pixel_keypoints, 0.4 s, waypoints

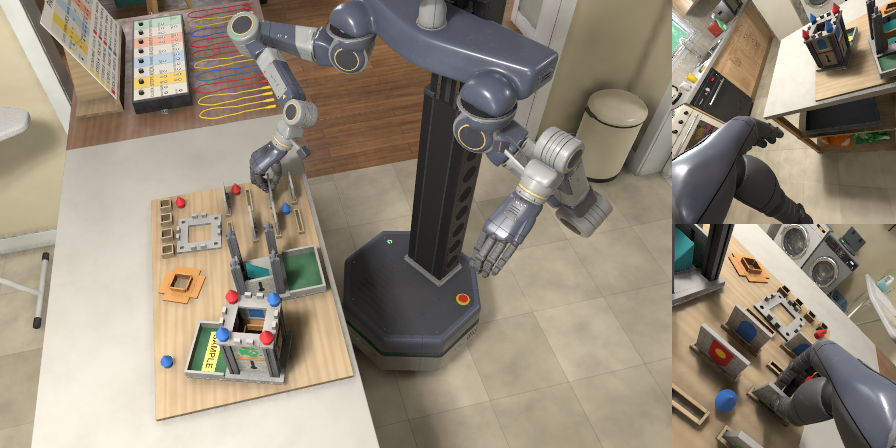R -184 -103 1588, 3 64 76, -94 29 -20, 1, tips 15 37 124, 20 55 126, 4 53 124, -13 50 122, -28 50 109. L 320 50 1172, 4 64 77, 74 -53 41, 96, tips 15 12 123, 21 -106 124, 4 -106 125, -13 -107 122, -28 -104 102. Base. Camera 1219, -3 -64 -77

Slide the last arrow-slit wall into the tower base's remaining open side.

R426391494434438494430440495t502513496i500491497m500498499r501497499l500500500 L667477500
